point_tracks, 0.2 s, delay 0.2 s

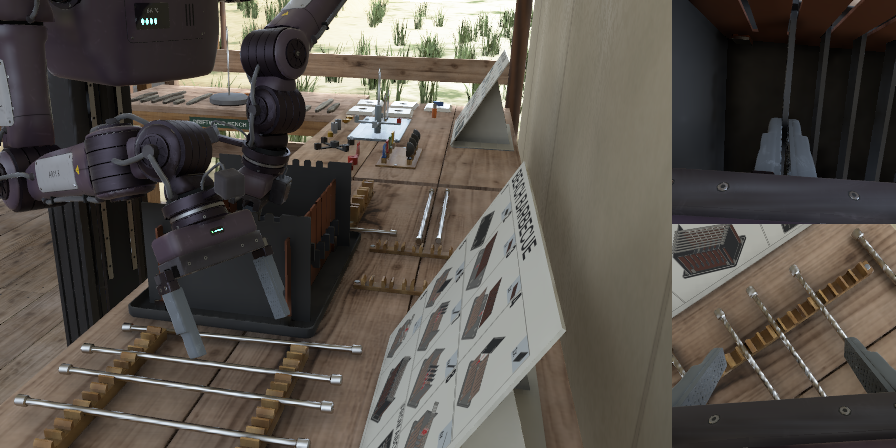R -107 113 720, 35 94 -1, -67 24 -70, 110. L -139 22 998, -26 88 39, 22 -34 91, 5. Base. Camera 457, 2 -94 -34
0: (200.6, 223.7, 0.722)
1: (281.2, 305.2, 0.766)
2: (190.0, 346.8, 0.675)
10: (261.5, 165.8, 0.951)
11: (247.5, 234.3, 1.009)
12: (242.0, 240.1, 0.987)
base: (0.000, 0.000, 0.000)

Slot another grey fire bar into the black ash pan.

0: (200.5, 223.5, 0.722)
1: (281.1, 305.1, 0.766)
2: (189.8, 346.5, 0.675)
10: (261.0, 182.3, 0.960)
11: (247.1, 250.1, 1.016)
12: (242.6, 255.0, 0.998)
